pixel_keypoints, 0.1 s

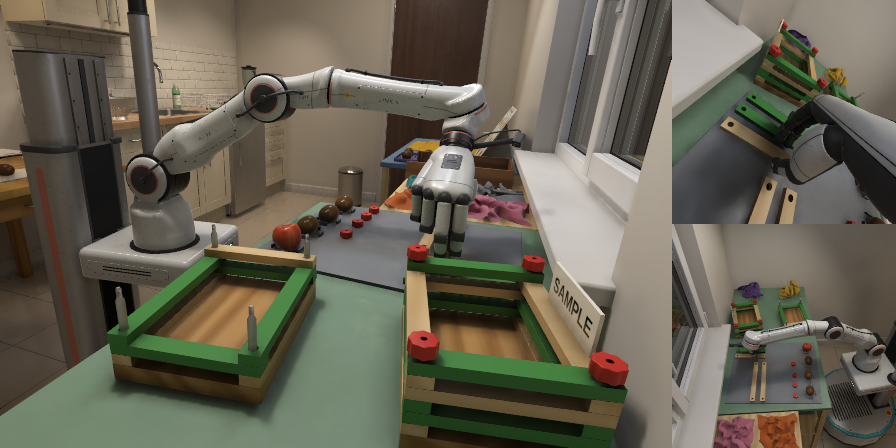R 221 47 806, -3 94 33, -39 29 -87, 29, tips 21 41 176, 34 91 178, 10 92 178, -14 57 94, -30 55 85. Base. Camera 347, 4 -95 -32

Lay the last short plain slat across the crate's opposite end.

R619455506613538503609549509t500500500i500500500m500500500r500500500l500500500 B500500500
